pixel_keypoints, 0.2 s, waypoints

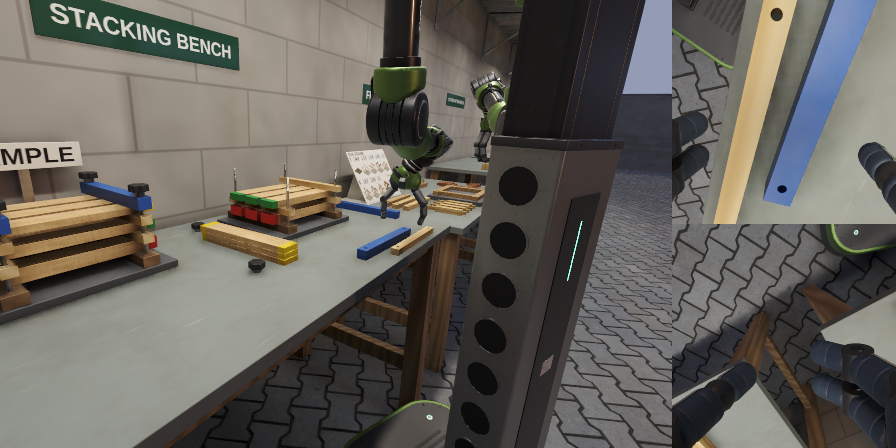R 531 -234 1233, -5 96 28, -85 11 -51, 34, tips 0 -26 146, 12 25 147, -12 25 147. L 200 -22 1063, -4 96 28, -92 -14 37, 96, tips 0 57 146, 12 -56 147, -12 -56 147. Base. Camera 354, 4 -96 -28

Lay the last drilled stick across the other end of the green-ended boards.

R655346500655399502643399498t500500500i500500500m500500500 L567429500544484501585493498t500500500i500500500m500500500 B477497406
